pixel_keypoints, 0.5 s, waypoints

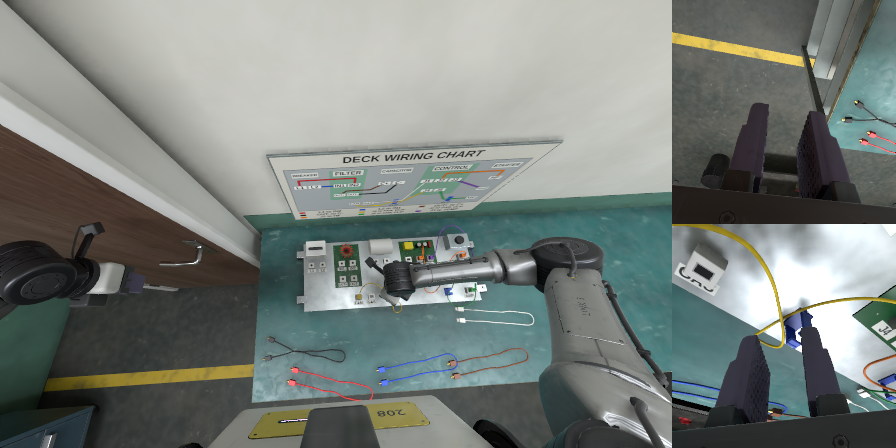R 185 219 729, 14 45 88, 58 -76 29, 26. L -458 134 499, 0 36 93, 100 -6 2, 24. Base. Head -4 69. Camera 851, 0 -36 -93

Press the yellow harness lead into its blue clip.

R556592570545604571551591566 L235577500 B500500500
